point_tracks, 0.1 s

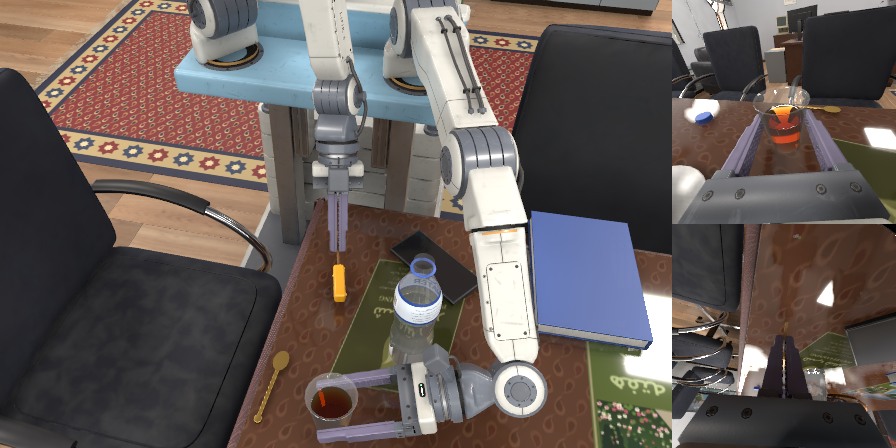R 3 33 943, 0 96 28, 100 -1 4, 3. L -12 244 735, -98 17 13, -3 -72 69, 57. Camera 1501, 0 -69 -72
0: (336.8, 172.2, 0.910)
1: (330.0, 242.6, 0.943)
2: (343.6, 242.4, 0.944)
10: (416.8, 397.1, 0.719)
11: (325.1, 382.1, 0.762)
12: (326.3, 438.1, 0.709)

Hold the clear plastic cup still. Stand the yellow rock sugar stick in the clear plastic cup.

0: (331.5, 163.1, 0.880)
1: (324.8, 236.2, 0.912)
2: (336.7, 235.5, 0.917)
10: (416.8, 397.3, 0.720)
11: (325.1, 382.4, 0.762)
12: (326.3, 437.8, 0.709)
